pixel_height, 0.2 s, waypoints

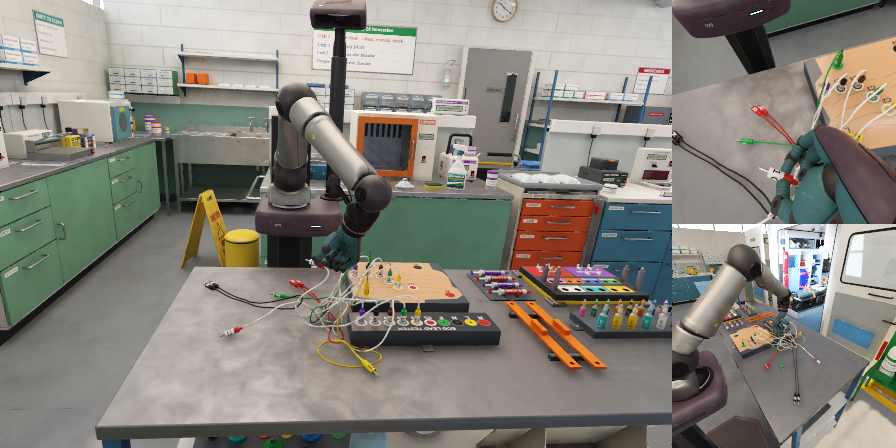R -28 382 869, -69 71 -17, 33 52 79, 0, tips 17 35 106, 19 55 109, 7 45 63, -10 43 55, -22 42 50. Base. Camera 506, 1 30 95, 100 -5 0

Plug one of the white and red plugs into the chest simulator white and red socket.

R336263128498537502499t501509496i502490494m500500500r500501500l500500500 B500500500
